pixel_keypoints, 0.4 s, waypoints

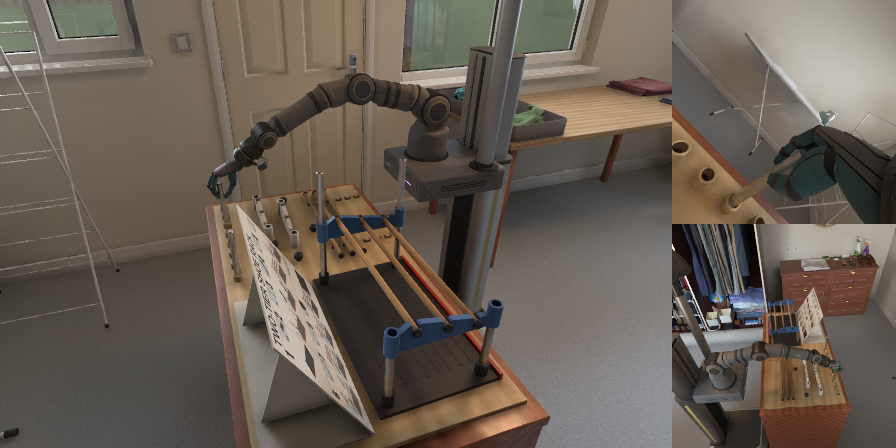R -337 -87 1276, -18 87 46, -94 -1 -35, 9, tips 14 31 103, 19 53 103, 3 52 101. Base. Camera 704, -2 -86 -51

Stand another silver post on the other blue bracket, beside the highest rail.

R390369461392430462384429464t500508497i499496498m500496498
